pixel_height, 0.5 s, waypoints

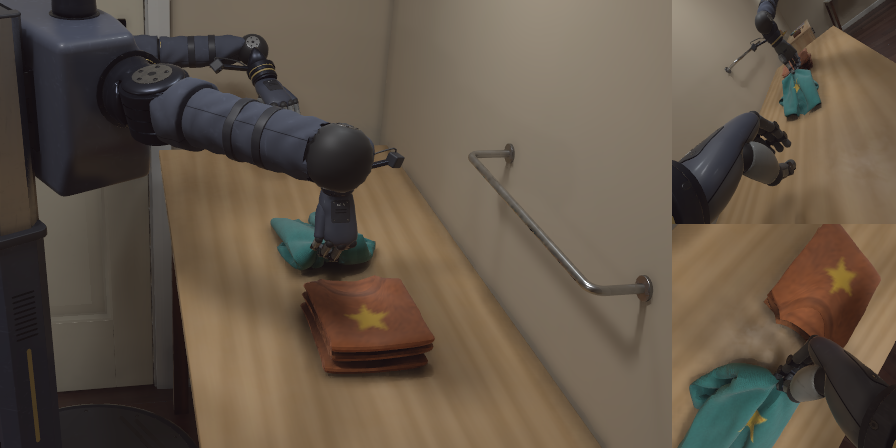R 57 793 1448, -14 80 58, 18 60 -78, 0, tips 10 38 124, 21 48 125, 3 51 125, -13 47 121, -27 49 110. L -82 755 1859, 14 96 -22, -50 26 82, 20, tips 15 -30 124, 21 -64 125, 4 -65 126, -12 -65 122, -28 -67 109. Camera 864, 3 46 89, 100 -7 0

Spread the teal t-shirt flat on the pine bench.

R335250064495500499500t511547472i496475485m502486492r500501501l500500500 L274138109500500500499t500500500i500500500m500500500r500500500
